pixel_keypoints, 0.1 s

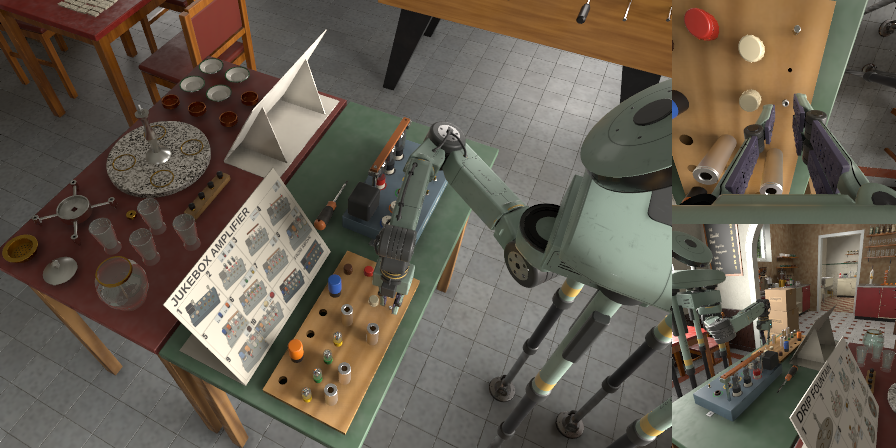R 132 188 1295, 2 60 80, 94 26 -22, 21. Base. Camera 1189, -2 -61 -79

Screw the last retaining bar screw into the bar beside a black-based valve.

R556578499545614498561618500 B500500500
